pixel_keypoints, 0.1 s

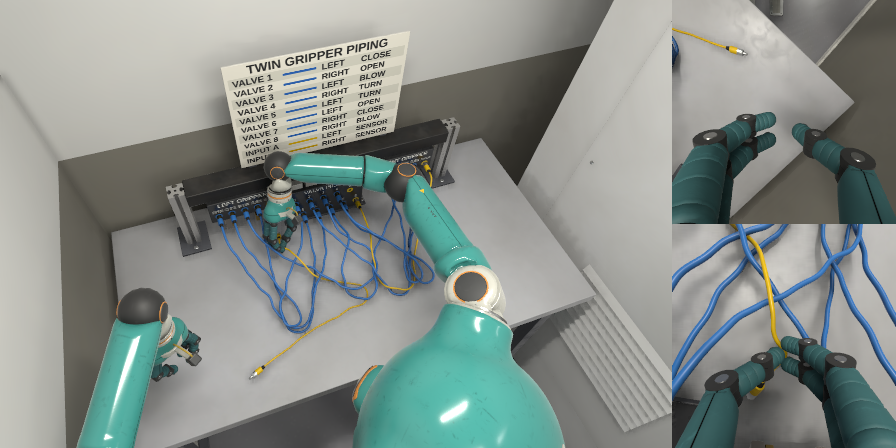R -148 55 1266, -5 82 57, -70 38 -60, 0, tips 0 -8 146, 12 5 148, -12 4 147. L -310 271 935, -3 58 82, -55 67 -49, 15, tips 0 17 146, 12 -16 146, -12 -15 147. Base. Camera 1128, 2 -58 -82

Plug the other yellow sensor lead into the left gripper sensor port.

R443467493447521495441525495t500524487i500481490m500483491 L327669500t500501500i500499500m500500500 B500500500
